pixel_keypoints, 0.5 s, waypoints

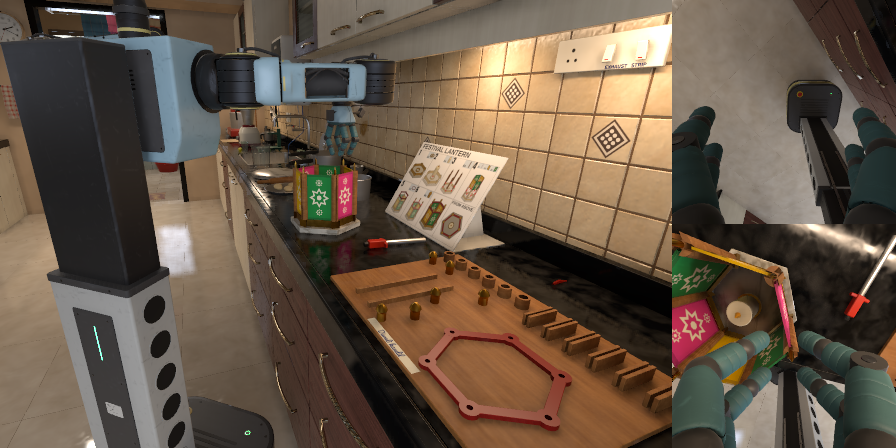R 16 -227 1131, -1 94 33, 62 26 -74, 23, tips 19 -20 131, 19 20 131, -19 20 131, -19 -20 132. L -546 -346 1173, 0 95 32, 95 11 -30, 112, tips 19 66 131, 19 -66 131, -19 -66 131, -19 66 131. Base. Camera 415, 1 -95 -32

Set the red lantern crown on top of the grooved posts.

R544361327540429335545433332t500500500i500500500m500500500r500500500 L325279499348339500315338500 B500500500
